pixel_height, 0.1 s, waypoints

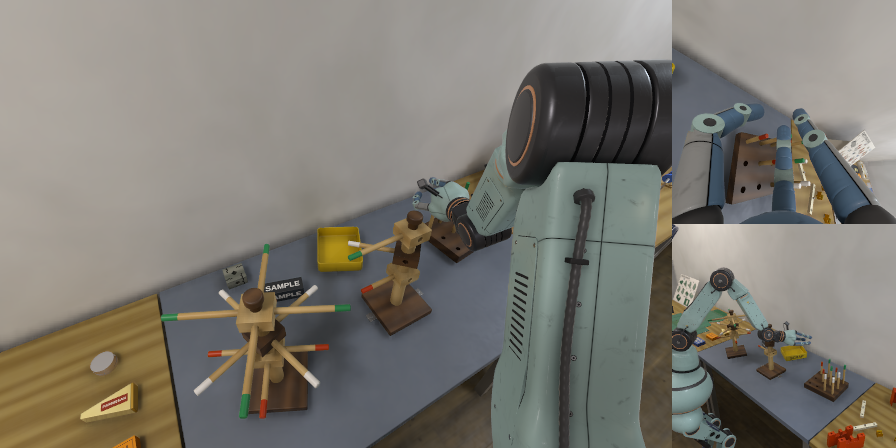R 252 489 673, -11 33 94, 89 -38 24, 31, tips 0 -34 146, 14 13 156, -15 8 156. Base. Head -29 42. Camera 730, 0 67 74, 100 0 0

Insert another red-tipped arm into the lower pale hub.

R438200191511507522499t500501500i500500500m500500500 B500500499 E501500
